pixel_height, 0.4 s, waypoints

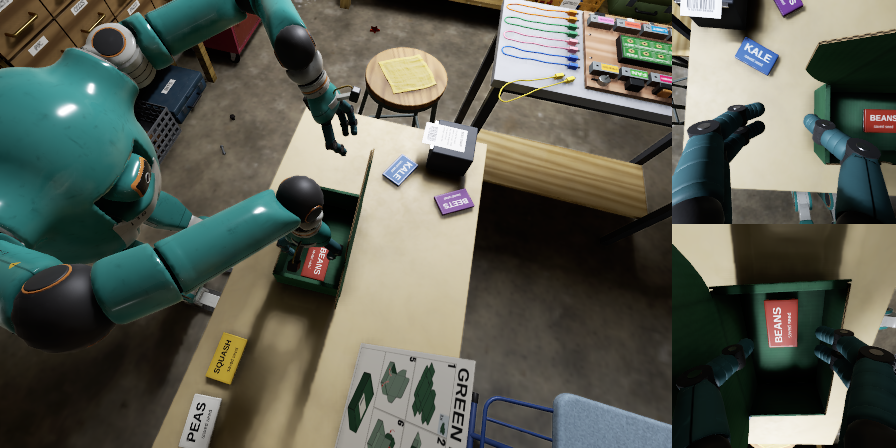R -51 659 238, 1 100 1, -97 1 24, 68, tips 0 -43 145, 12 42 146, -12 43 147. L 25 597 493, 41 90 -12, -27 0 -96, 43, tips 0 31 146, 12 -29 147, -12 -29 147. Base. Camera 769, 0 91 42, 100 0 0

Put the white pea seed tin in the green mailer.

R268302139500497501499t500499500i500500500m500500500 L344139171500500500499t500500500i500500500m500500500 B500500500
